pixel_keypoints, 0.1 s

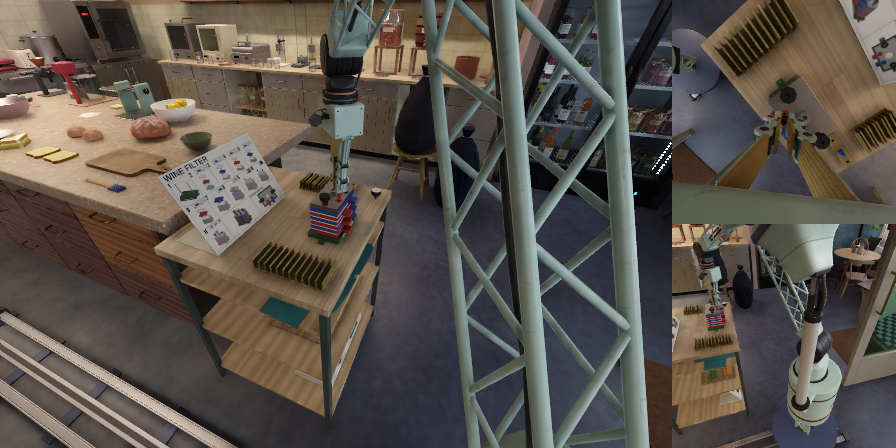R 11 -120 867, 0 80 60, -38 -56 74, 10. Base. Head -16 37. Camera 1465, 0 -80 -60

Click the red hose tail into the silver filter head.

R503386508503445511501440504 E501500
